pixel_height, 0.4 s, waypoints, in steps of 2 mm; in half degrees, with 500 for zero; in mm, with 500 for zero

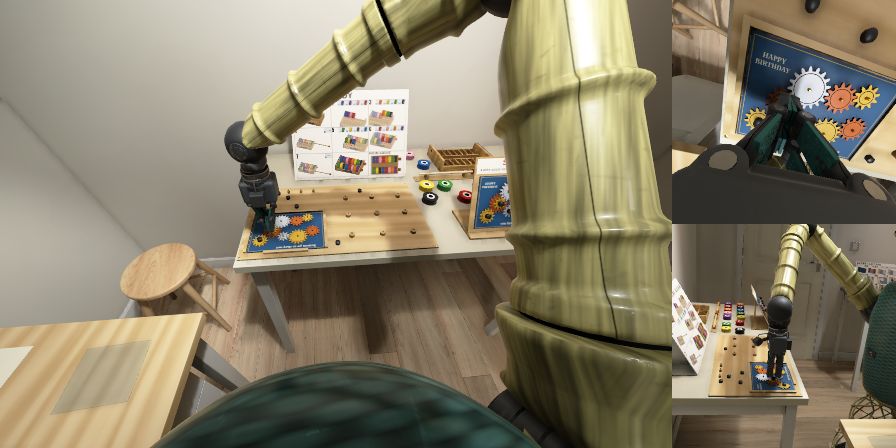R -185 451 465, 1 100 -1, 100 0 9, 0. Camera 1299, 0 70 71, 100 0 0

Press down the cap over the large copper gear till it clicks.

R269223421499501501500
